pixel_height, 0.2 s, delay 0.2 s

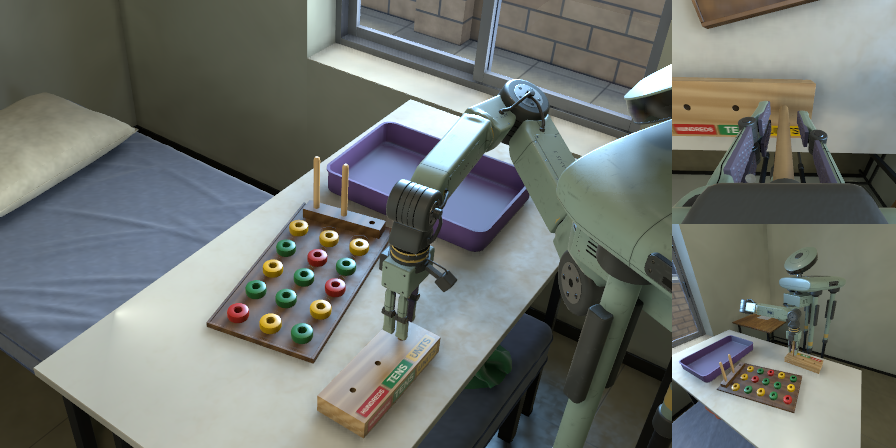R 137 979 1004, 0 100 0, 58 0 82, 34. Base. Camera 1065, 1 61 79, 100 -2 0

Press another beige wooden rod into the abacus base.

R388295118 B500500500
